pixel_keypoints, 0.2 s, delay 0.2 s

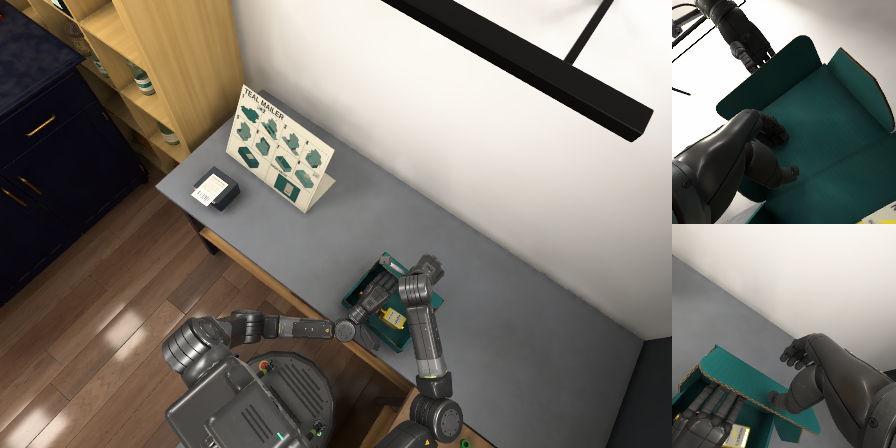R 239 145 1156, -4 36 93, 65 -70 30, 51, tips 16 16 124, 21 81 125, 4 81 125, -12 82 122, -28 83 109. L 192 200 1289, 60 -40 69, -37 63 69, 42, tips 15 -18 125, 21 -75 125, 4 -75 125, -12 -76 122, -28 -78 109. Base. Camera 1374, 8 -40 -91

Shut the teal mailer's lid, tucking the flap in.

R583568522565597519581568521t499495500i500499500m500499500r500499500l500500500 L537618501552597503562580498t500500500i500499500m500500500r500500500l500500500 B500500500
